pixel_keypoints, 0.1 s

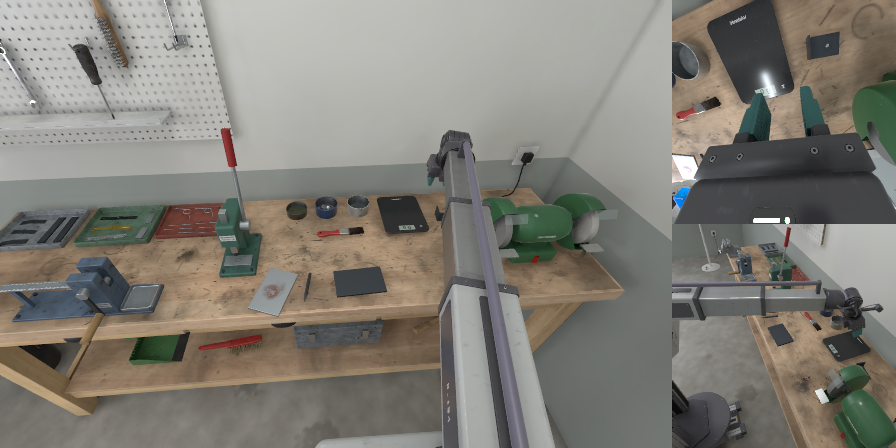R 344 -151 1027, 2 43 90, 100 3 -4, 39. Base. Camera 811, 0 -73 -68

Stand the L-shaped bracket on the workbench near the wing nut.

R622393519601424519618425519 B500500500
